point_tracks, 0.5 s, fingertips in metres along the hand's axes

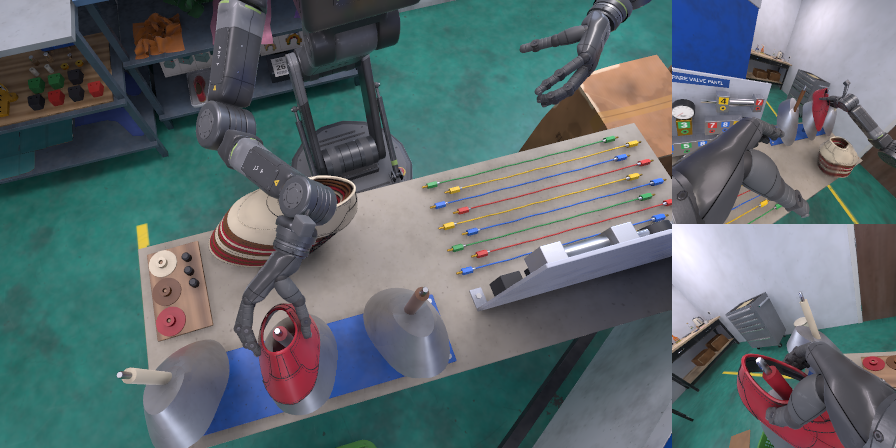R -86 181 649, 29 95 11, -95 29 -8, 66, tips 14 8 125, 21 87 126, 4 91 126, -12 101 123, -28 107 100. L 377 -293 776, -83 30 47, -7 -89 44, 96, tips 16 12 123, 21 -102 125, 3 -106 126, -13 -107 122, -27 -102 104. Base. Camera 993, -2 -38 -92
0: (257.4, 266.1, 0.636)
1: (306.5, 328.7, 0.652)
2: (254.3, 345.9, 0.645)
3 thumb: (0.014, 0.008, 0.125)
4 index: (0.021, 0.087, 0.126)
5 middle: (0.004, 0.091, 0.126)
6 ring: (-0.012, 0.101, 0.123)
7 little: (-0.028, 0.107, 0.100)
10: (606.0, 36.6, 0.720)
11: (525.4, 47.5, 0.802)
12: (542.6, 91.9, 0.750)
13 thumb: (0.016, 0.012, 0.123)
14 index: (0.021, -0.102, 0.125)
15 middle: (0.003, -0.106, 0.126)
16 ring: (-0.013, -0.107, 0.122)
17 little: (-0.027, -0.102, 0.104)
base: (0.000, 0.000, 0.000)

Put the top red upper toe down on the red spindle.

0: (265.2, 278.2, 0.683)
1: (306.1, 337.9, 0.699)
2: (266.3, 350.8, 0.693)
3 thumb: (0.016, 0.030, 0.122)
4 index: (0.021, 0.070, 0.125)
5 middle: (0.004, 0.085, 0.125)
10: (606.0, 36.2, 0.720)
11: (525.5, 47.1, 0.802)
12: (542.7, 91.4, 0.751)
13 thumb: (0.015, 0.012, 0.123)
14 index: (0.021, -0.105, 0.125)
16 ring: (-0.013, -0.106, 0.122)
17 little: (-0.028, -0.104, 0.102)
